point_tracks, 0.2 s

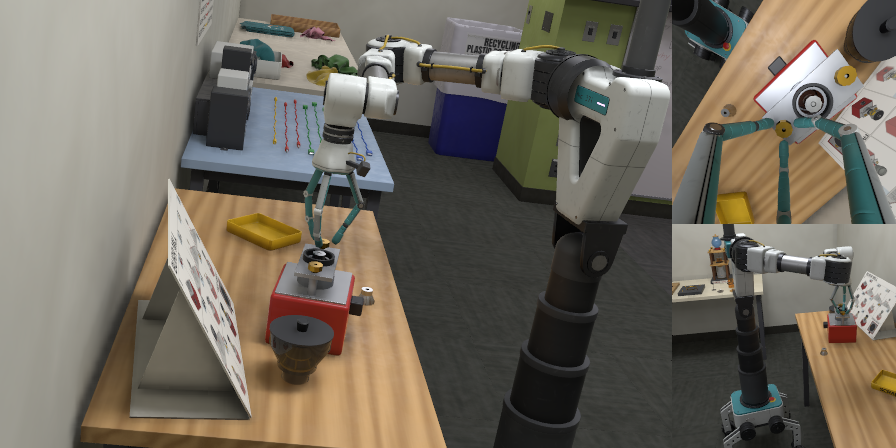R -25 28 1692, -14 93 33, -97 -6 -24, 35, tips 0 -24 199, 21 12 200, -20 12 199. Base. Camera 772, 14 -93 -33
0: (330.5, 180.2, 1.652)
1: (335.6, 237.8, 1.698)
2: (309.1, 236.4, 1.685)
3: (0.000, -0.024, 0.199)
4: (0.021, 0.012, 0.200)
5: (-0.020, 0.012, 0.199)
base: (0.000, 0.000, 0.000)

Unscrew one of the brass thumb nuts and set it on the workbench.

0: (331.3, 180.4, 1.651)
1: (334.6, 241.2, 1.681)
2: (311.0, 233.4, 1.702)
4: (0.021, 0.012, 0.199)
